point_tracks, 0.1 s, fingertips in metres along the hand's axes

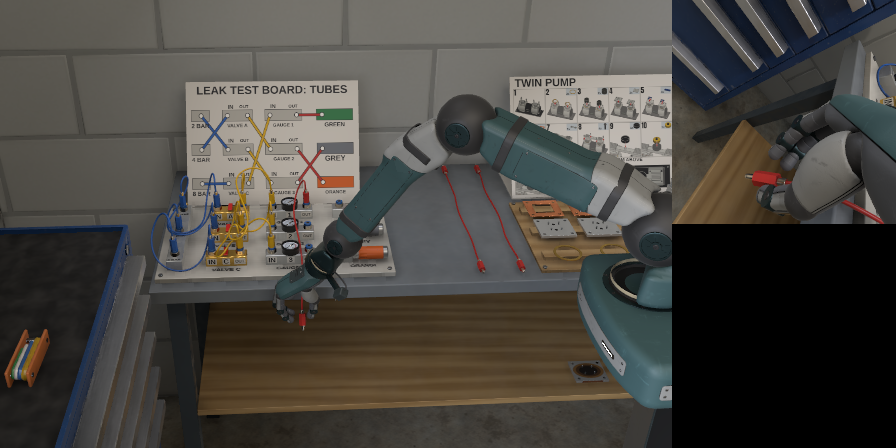R -75 187 1701, 12 69 71, -99 5 12, 26, tips 15 26 124, 24 68 126, 7 67 126. Base. Camera 1797, 0 -86 -52
0: (290.0, 275.8, 1.615)
1: (310.1, 312.4, 1.698)
2: (288.4, 313.3, 1.704)
3 thumb: (0.015, 0.026, 0.124)
4 index: (0.024, 0.068, 0.126)
5 middle: (0.007, 0.067, 0.126)
base: (0.000, 0.000, 0.000)

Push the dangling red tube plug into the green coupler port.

0: (291.1, 280.1, 1.624)
1: (311.0, 316.4, 1.707)
2: (289.4, 317.1, 1.712)
3 thumb: (0.015, 0.027, 0.124)
4 index: (0.024, 0.068, 0.125)
